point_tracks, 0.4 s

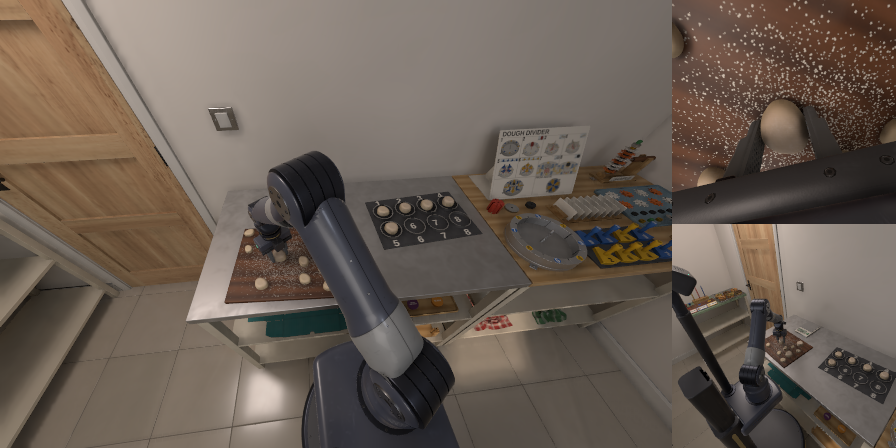R -205 112 807, 1 67 74, 75 -49 43, 43. Base. Head -10 48. Camera 706, 0 -67 -74
0: (270.6, 232.9, 0.718)
1: (270.4, 259.0, 0.793)
2: (285.4, 249.3, 0.821)
base: (0.000, 0.000, 0.000)
head: (-0.176, 0.839)

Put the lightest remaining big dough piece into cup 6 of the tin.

0: (273.4, 225.4, 0.696)
1: (272.9, 252.7, 0.772)
2: (287.9, 243.3, 0.798)
